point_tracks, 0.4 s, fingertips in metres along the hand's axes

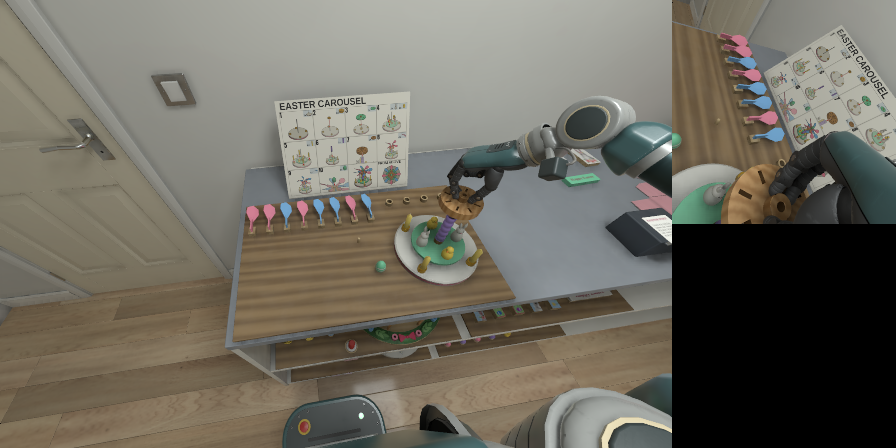R 282 -64 543, 1 62 79, -79 -48 39, 16, tips 16 30 125, 23 60 126, 6 61 125, -10 43 56, -22 42 51. Base. Camera 618, 0 -62 -78
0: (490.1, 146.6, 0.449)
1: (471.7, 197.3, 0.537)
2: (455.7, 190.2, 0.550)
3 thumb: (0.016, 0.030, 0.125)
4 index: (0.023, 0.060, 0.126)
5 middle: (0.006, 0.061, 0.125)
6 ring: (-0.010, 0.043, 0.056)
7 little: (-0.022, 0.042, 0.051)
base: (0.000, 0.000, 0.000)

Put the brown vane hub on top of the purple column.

0: (482.4, 158.9, 0.472)
1: (462.6, 204.4, 0.562)
2: (453.9, 200.0, 0.571)
3 thumb: (0.016, 0.043, 0.120)
4 index: (0.023, 0.054, 0.123)
5 middle: (0.006, 0.056, 0.123)
7 little: (-0.021, 0.041, 0.052)
